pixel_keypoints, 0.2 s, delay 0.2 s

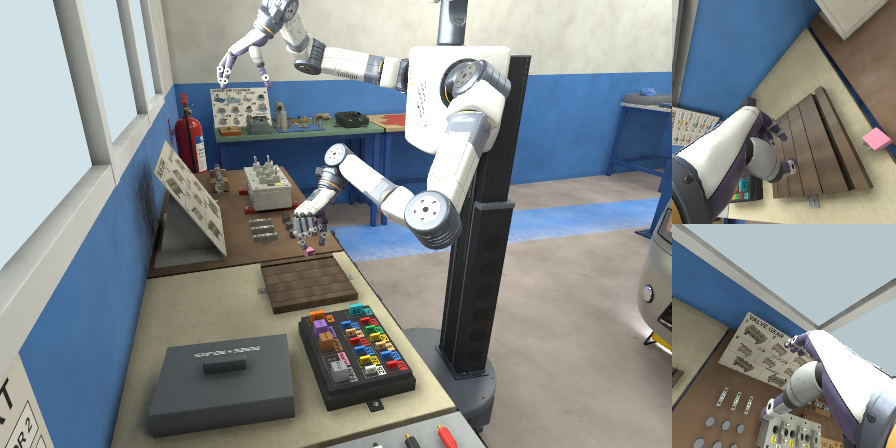R -241 -375 1114, 0 92 39, -98 8 -17, 96, tips 15 -12 123, 21 106 124, 4 106 125, -13 107 122, -28 104 102. L -59 48 1058, 12 98 16, 87 -18 46, 18, tips 15 -24 124, 15 -70 125, 6 -43 74, -10 -40 66, -21 -39 60. Base. Camera 1352, 0 -92 -39

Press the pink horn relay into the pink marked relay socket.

R406217499431290499388291499t500500500 L468451531483515531467521528t500500500i500500500m500500500r500500500l500500500 B500500500
